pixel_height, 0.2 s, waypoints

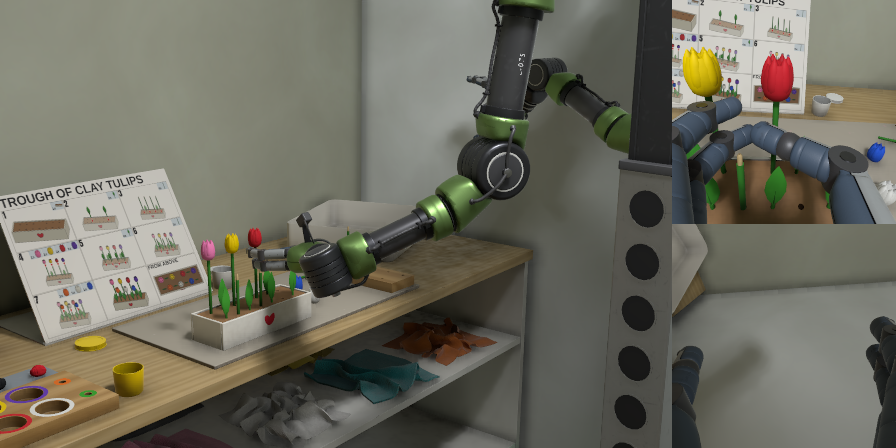R 352 238 2221, -60 12 79, -8 -99 9, 126, tips 0 -75 146, 12 74 147, -12 74 147. L -130 455 1652, -72 12 69, 69 0 72, 3, tips 0 -15 131, 12 -41 147, -12 -28 147. Base. Camera 611, 0 23 97, 100 0 0

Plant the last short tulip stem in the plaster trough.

R476108372500500500500t500500500i500500500m500500500 L310240175500511501499t500500499i500500500m500500500 B500500500
